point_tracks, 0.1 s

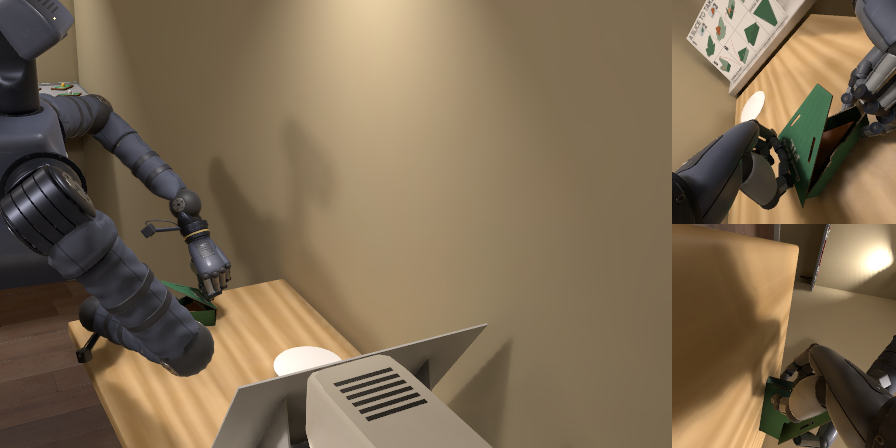R -395 211 1728, 69 31 65, -54 -38 75, 10, tips 15 30 124, 15 67 126, 7 43 73, -10 40 65, -22 39 59. L -292 171 1784, 5 88 46, -54 -37 76, 0, tips 18 -39 106, 20 -51 107, 7 -44 68, -10 -41 61, -22 -40 55. Camera 926, 6 -92 -39
0: (110.1, 304.5, 1.650)
1: (160.1, 321.0, 1.717)
2: (155.1, 314.6, 1.740)
3: (0.015, 0.030, 0.124)
4: (0.015, 0.067, 0.126)
5: (0.007, 0.043, 0.073)
6: (-0.010, 0.040, 0.065)
7: (-0.022, 0.039, 0.059)
10: (201.4, 252.3, 1.729)
11: (206.1, 295.7, 1.792)
12: (209.8, 299.5, 1.777)
13: (0.018, -0.039, 0.106)
14: (0.020, -0.051, 0.107)
15: (0.007, -0.044, 0.068)
16: (-0.010, -0.041, 0.061)
17: (-0.022, -0.040, 0.055)

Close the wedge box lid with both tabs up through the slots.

0: (110.2, 304.5, 1.651)
1: (159.9, 320.7, 1.718)
2: (155.4, 314.9, 1.739)
3: (0.015, 0.031, 0.124)
4: (0.015, 0.066, 0.125)
5: (0.007, 0.043, 0.072)
6: (-0.010, 0.040, 0.064)
7: (-0.021, 0.039, 0.059)
10: (194.6, 254.5, 1.722)
11: (203.7, 296.6, 1.789)
12: (207.3, 300.4, 1.774)
13: (0.018, -0.041, 0.105)
14: (0.020, -0.050, 0.106)
16: (-0.010, -0.042, 0.060)
17: (-0.021, -0.040, 0.054)
